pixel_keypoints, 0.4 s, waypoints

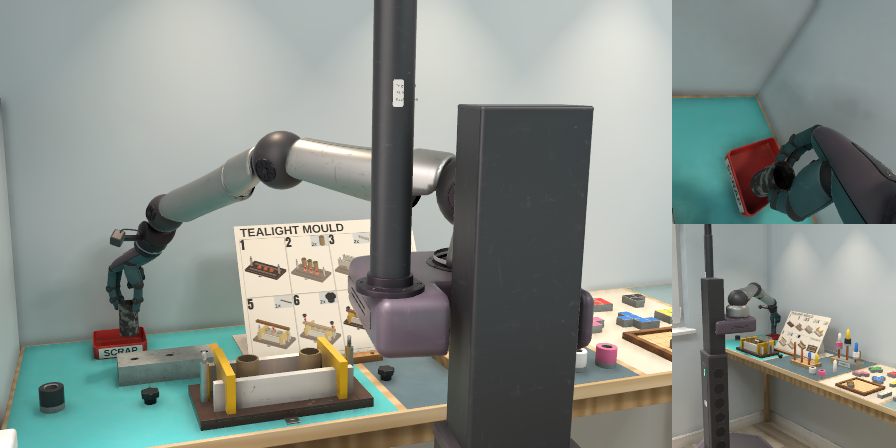R -446 171 1543, -1 98 18, -83 -11 55, 32, tips 14 21 124, 24 68 125, 6 69 125, -10 43 56, -22 42 51. Base. Camera 565, 1 -98 -19

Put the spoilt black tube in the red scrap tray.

R290551502298634504287630499t501519495i499491498m499491497r500500500l500500500 B500500500
